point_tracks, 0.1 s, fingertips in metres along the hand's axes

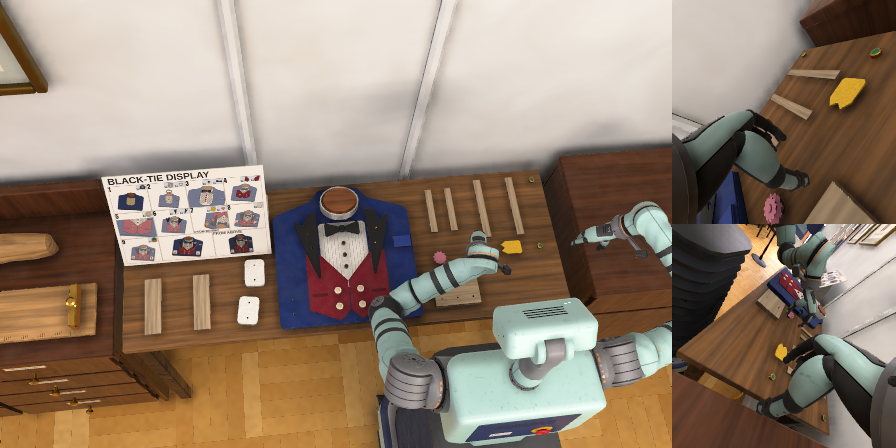R 688 62 1924, -3 41 91, -100 -10 1, 40, tips 13 3 104, 12 76 105, 6 36 63. L 394 75 1992, -4 39 92, -12 91 -39, 35, tips 13 -7 105, 13 -72 106, 6 -36 62. Base. Camera 2761, 3 -40 -91
0: (601.4, 228.1, 1.815)
1: (595.8, 246.7, 1.924)
2: (573.9, 244.6, 1.925)
3 thumb: (0.013, 0.003, 0.104)
4 index: (0.012, 0.076, 0.105)
5 middle: (0.006, 0.036, 0.063)
10: (483.0, 233.3, 1.882)
11: (472.7, 258.1, 1.981)
12: (473.5, 240.3, 2.003)
13 thumb: (0.013, -0.007, 0.105)
14 index: (0.013, -0.072, 0.106)
15 middle: (0.006, -0.036, 0.062)
base: (0.000, 0.000, 0.000)

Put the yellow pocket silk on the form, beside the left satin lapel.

0: (601.2, 228.1, 1.815)
1: (595.7, 246.7, 1.924)
2: (573.7, 244.6, 1.925)
5 middle: (0.006, 0.036, 0.062)
10: (497.0, 231.3, 1.896)
11: (487.0, 256.0, 1.996)
12: (486.3, 238.2, 2.017)
